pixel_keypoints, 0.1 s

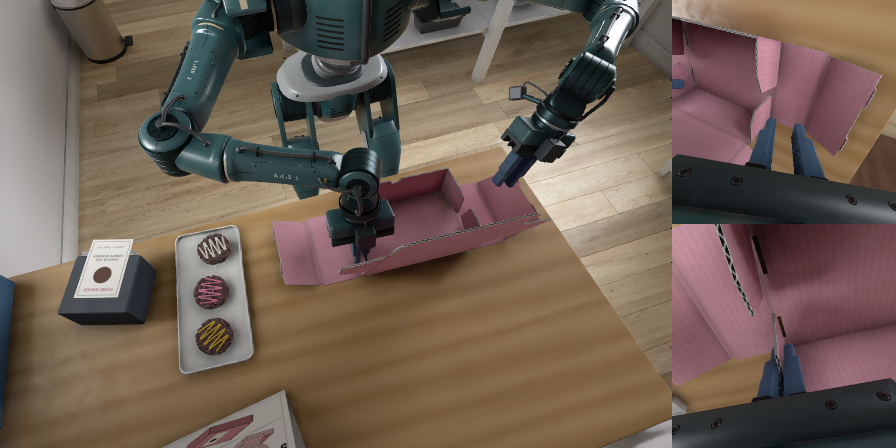R 46 62 745, 5 66 75, 97 -20 12, 2. L 323 -85 743, -31 67 68, 91 1 40, 20. Base. Camera 724, -1 -50 -87

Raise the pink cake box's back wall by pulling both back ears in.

R519473532517546513525544513 L709354500675434500659432500 B500500500
